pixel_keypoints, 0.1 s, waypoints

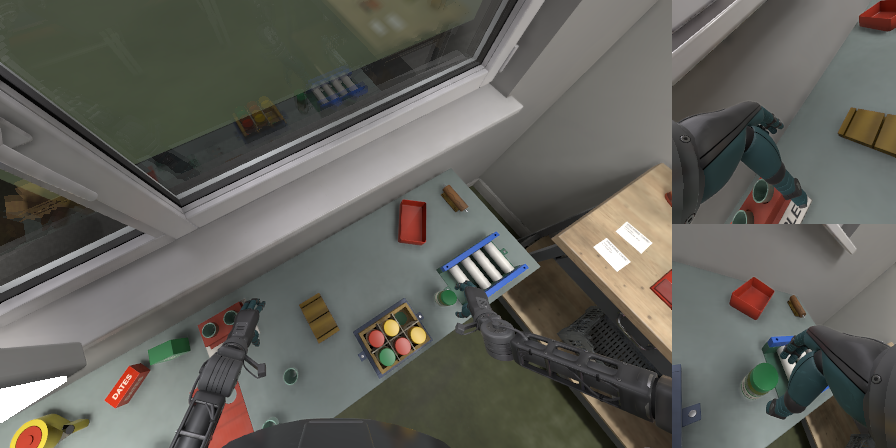R 418 261 823, 0 37 93, 25 -90 36, 70, tips 15 4 124, 24 89 126, 7 89 125, -10 40 66. L -241 310 760, 0 36 93, 0 93 -36, 96, tips 15 12 123, 21 -106 124, 4 -106 125, -13 -107 122. Base. Head 0 69. Camera 1774, 0 -36 -93

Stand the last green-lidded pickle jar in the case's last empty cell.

R641607501621632501623592501t500500500i500500500r500500499 L410647499 B500500500
